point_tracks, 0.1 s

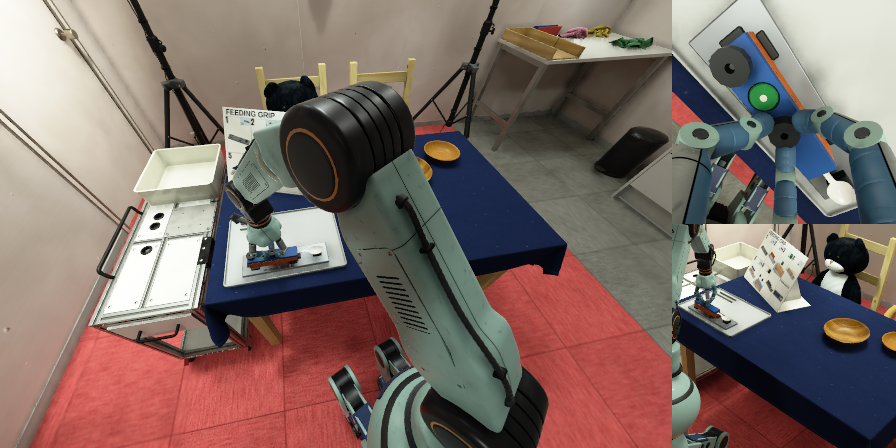R -193 83 715, -1 62 78, 79 -48 39, 19, tips 0 -18 146, 17 6 146, -14 10 146. Camera 678, 0 -63 -78
0: (261.7, 226.2, 0.621)
1: (265.1, 254.1, 0.707)
2: (276.8, 247.3, 0.723)
3: (0.000, -0.018, 0.146)
4: (0.017, 0.006, 0.146)
5: (-0.014, 0.010, 0.146)

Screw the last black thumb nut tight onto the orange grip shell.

0: (261.5, 225.6, 0.622)
1: (267.1, 252.7, 0.710)
2: (274.4, 248.2, 0.721)
3: (0.000, -0.014, 0.145)
4: (0.010, 0.006, 0.144)
5: (-0.010, 0.005, 0.144)
